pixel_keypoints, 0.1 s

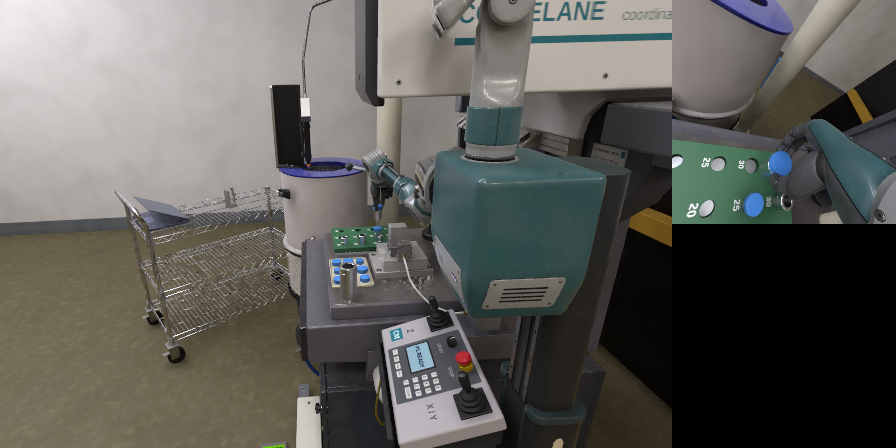R 163 -70 1507, 3 94 35, 36 -34 87, 30, tips 15 25 125, 24 70 125, 6 69 125, -10 42 57, -22 42 52. Base. Camera 610, -3 -93 -36

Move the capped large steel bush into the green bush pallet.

R537434513535480518538475508t500508499i499496499m500497499r500500500l501499501 B500500500
